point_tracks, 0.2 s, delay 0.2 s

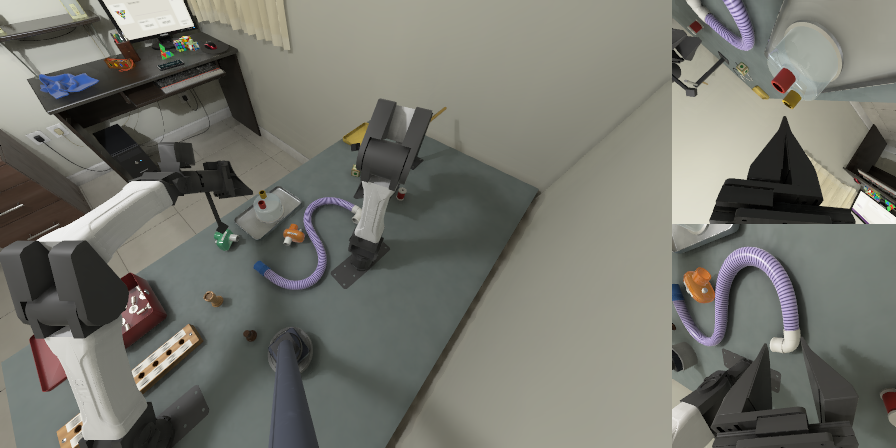R 76 -101 734, -39 68 61, 45 -44 78, 42. L -268 -96 695, 59 -22 78, -80 0 60, 0. Camera 633, 0 -56 -83
0: (376.8, 160.8, 0.660)
1: (354.5, 195.3, 0.710)
2: (361.6, 189.0, 0.758)
10: (208.9, 196.8, 0.601)
11: (246.7, 192.2, 0.701)
12: (250.4, 191.6, 0.689)

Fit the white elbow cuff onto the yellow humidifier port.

0: (379.3, 161.3, 0.663)
1: (355.8, 195.1, 0.711)
2: (363.5, 189.7, 0.760)
10: (208.9, 196.9, 0.601)
11: (246.7, 192.2, 0.701)
12: (250.3, 191.7, 0.689)
